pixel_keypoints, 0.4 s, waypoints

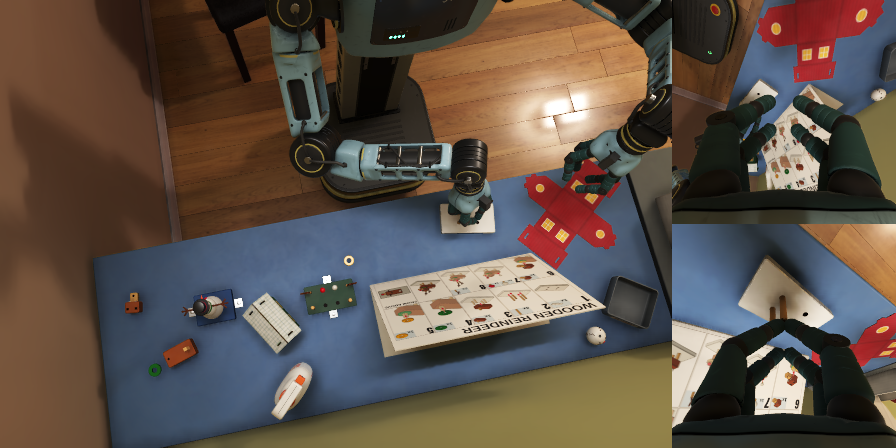R 308 -26 1075, 26 41 87, 75 -65 9, 0, tips 18 -6 131, 19 8 131, -19 7 132, -19 -7 131. L 490 -94 936, -19 37 91, 68 72 -16, 17, tips 18 17 131, 19 -16 131, -19 -17 131, -19 16 131. Base. Camera 1869, 0 -18 -98

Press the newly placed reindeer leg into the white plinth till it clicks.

R629446513t500506497i500490495m500490496r500510495 L786382500747436501735421500i500500500m500500500r500501500 B500500500
